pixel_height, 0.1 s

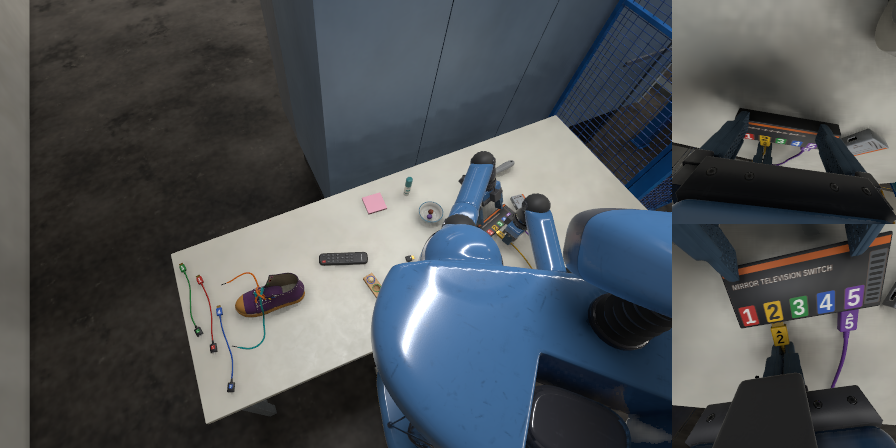R 569 1232 612, -3 100 -2, 78 3 63, 6. L 518 1218 714, 30 88 -37, 78 0 63, 93. Base. Camera 1250, -3 87 49, 100 4 0

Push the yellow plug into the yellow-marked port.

R505236020501500501494 L488216017499499500501 B500500500
